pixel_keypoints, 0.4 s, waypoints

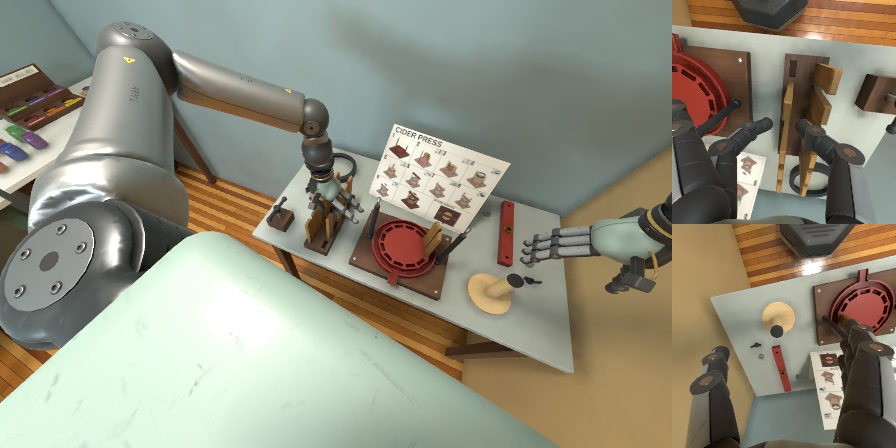R 466 87 444, -1 54 84, -85 -44 28, 126, tips 0 -75 145, 23 74 147, 0 74 147, -23 74 147. L -23 -49 730, 9 56 82, -91 -28 29, 25, tips 0 22 145, 23 -103 129, 0 -21 146, -23 -102 129. Base. Camera 793, 0 -53 -85

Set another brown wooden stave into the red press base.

R802521498i500500500m500500500r500500500 L488452555488485546497489551t500499500i500500500m500500500r500500500 B500500500
